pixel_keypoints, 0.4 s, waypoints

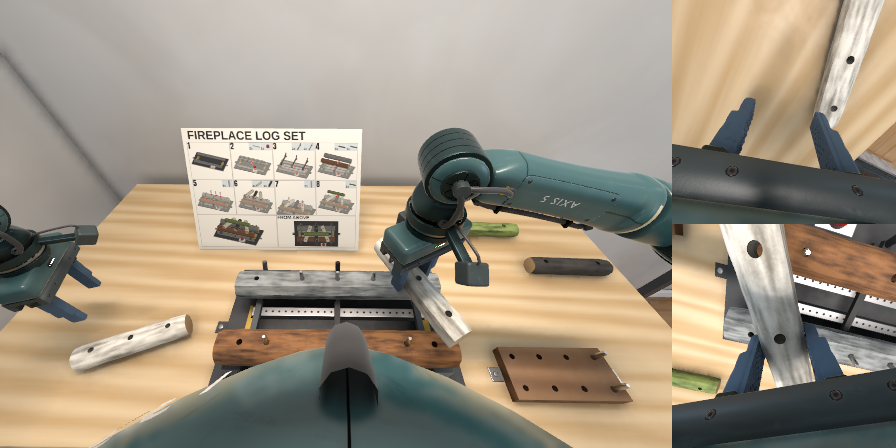R 122 85 410, 1 70 72, -89 33 -31, 41. L -464 137 461, 0 69 73, 27 70 -66, 58. Base. Head 2 46. Camera 528, 0 -70 -72

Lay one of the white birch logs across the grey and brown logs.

R568512503568578494540591511 L191553500 B500500500
